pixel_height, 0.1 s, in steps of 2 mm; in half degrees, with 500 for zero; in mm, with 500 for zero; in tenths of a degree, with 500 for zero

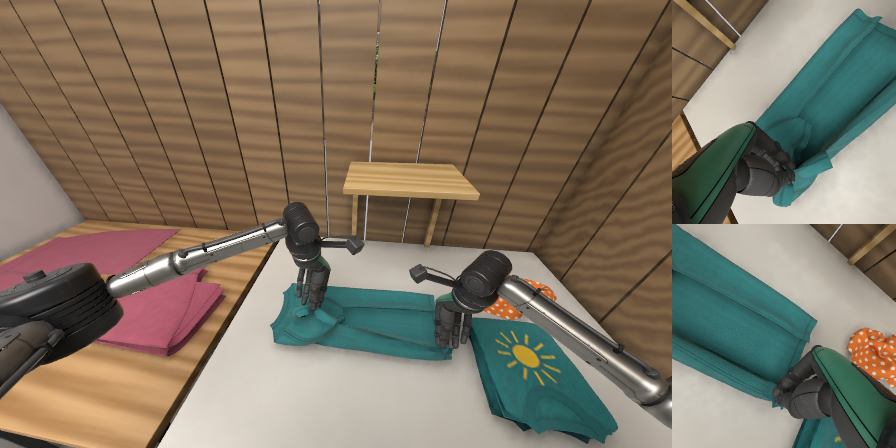R 228 490 280, -12 90 -43, 21 44 87, 0, tips 14 44 124, 21 48 125, 5 52 125, -13 47 121, -28 49 109. L -55 434 338, -15 88 -45, -25 -47 -85, 0, tips 15 -40 125, 22 -52 126, 4 -49 125, -12 -47 122, -28 -49 109. Base. Camera 1343, -1 54 84, 100 1 0

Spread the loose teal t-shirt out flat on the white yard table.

R440337424488510503501t507537478i498480490m500489495r500501500l500500500 L317299447488512504500t505459477i497524488m501511494r500499500l500500500 B500500500
